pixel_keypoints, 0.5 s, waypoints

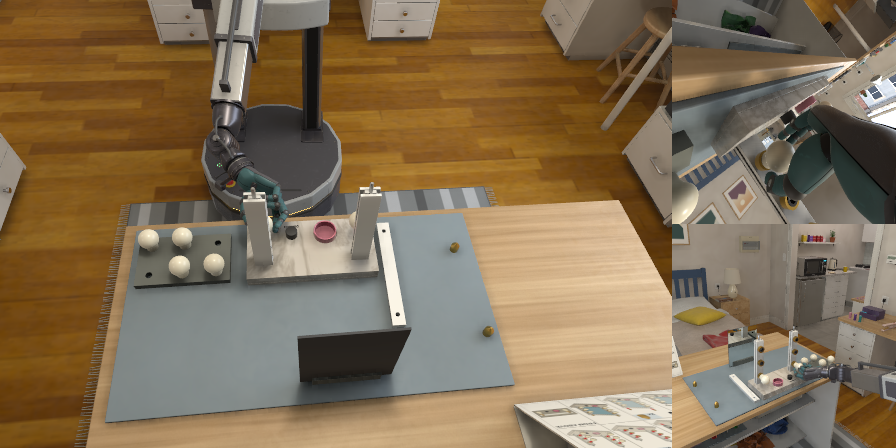R -167 -2 1060, 6 79 -61, 92 19 34, 51, tips 15 15 122, 24 80 123, 6 80 123, -8 31 78, -18 32 70. Base. Camera 973, 5 -56 -83

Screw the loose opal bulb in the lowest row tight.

R429439500413494501440501498t500504500i500499500m500495500r500500499l500500501 B500500500
